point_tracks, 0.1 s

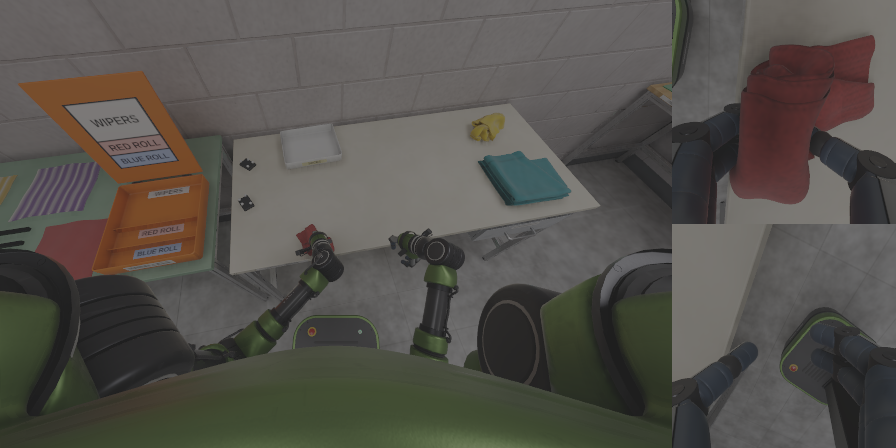R 230 106 808, -2 34 94, 65 72 -25, 43, tips 0 -30 145, 12 29 147, -12 29 147. L -68 88 875, -11 16 98, -29 -95 12, 11, tips 0 12 140, 12 -16 143, -12 -16 143. Base. Head 0 62. Camera 1645, 0 -47 -88
0: (410.0, 243.7, 0.696)
1: (392.7, 245.8, 0.816)
2: (405.2, 258.9, 0.800)
3: (0.000, -0.030, 0.145)
4: (0.012, 0.029, 0.147)
5: (-0.012, 0.029, 0.147)
10: (318.7, 243.3, 0.757)
11: (316.4, 241.7, 0.877)
12: (318.6, 249.3, 0.873)
13: (0.000, 0.012, 0.140)
14: (0.012, -0.016, 0.143)
15: (-0.012, -0.016, 0.143)
base: (0.000, 0.000, 0.000)
head: (0.000, 1.082)

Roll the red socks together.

0: (410.0, 243.7, 0.696)
1: (392.8, 245.9, 0.816)
2: (405.1, 258.8, 0.800)
3: (0.000, -0.031, 0.145)
5: (-0.012, 0.029, 0.146)
10: (318.8, 243.9, 0.758)
11: (316.9, 242.8, 0.877)
12: (318.3, 247.7, 0.875)
13: (0.000, 0.011, 0.142)
14: (0.012, -0.012, 0.144)
15: (-0.012, -0.012, 0.144)
